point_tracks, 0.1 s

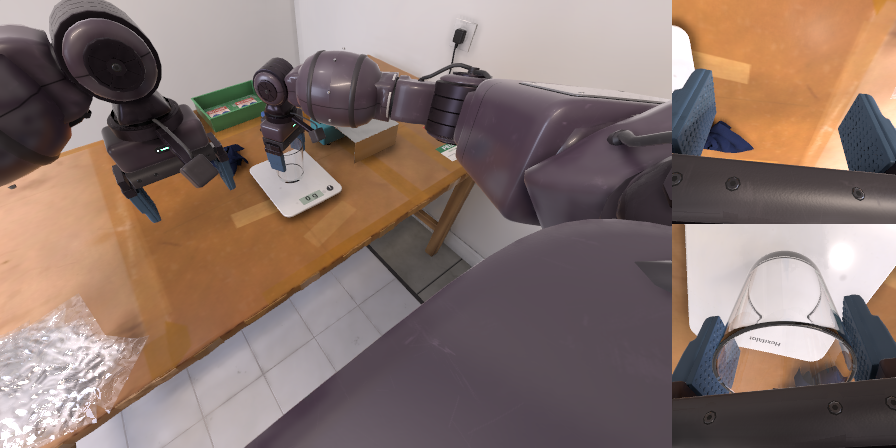R -118 -171 668, 0 62 79, -43 71 -56, 79. L -204 -46 378, 0 62 78, -81 46 -36, 94. Camera 502, 0 -62 -78
0: (279.3, 107.3, 0.574)
1: (297.5, 142.8, 0.696)
2: (276.0, 165.6, 0.640)
10: (140.5, 108.0, 0.284)
11: (145.2, 208.1, 0.357)
12: (227.9, 174.2, 0.398)

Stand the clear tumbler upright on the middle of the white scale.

0: (279.7, 109.6, 0.578)
1: (296.2, 146.3, 0.695)
2: (278.4, 165.4, 0.649)
10: (140.2, 107.9, 0.283)
11: (145.0, 208.1, 0.357)
12: (227.8, 174.2, 0.398)
